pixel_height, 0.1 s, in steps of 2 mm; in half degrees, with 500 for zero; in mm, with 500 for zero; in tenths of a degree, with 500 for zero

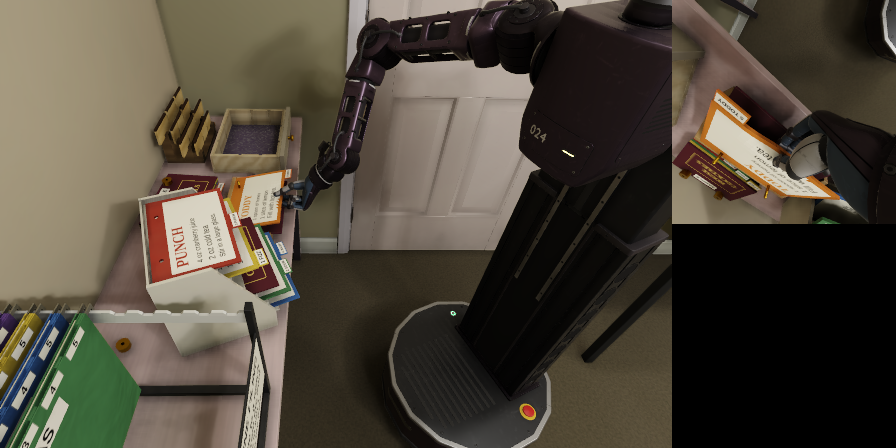R -129 660 762, -99 14 -3, 15 99 -3, 0, tips 12 34 103, 20 44 105, 6 45 105, -9 36 47, -18 35 43. Base. Camera 1466, 2 70 71, 100 -3 0

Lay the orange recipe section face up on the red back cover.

R277195403502500483500t500499500i500501500m500501500r500500500l500500500
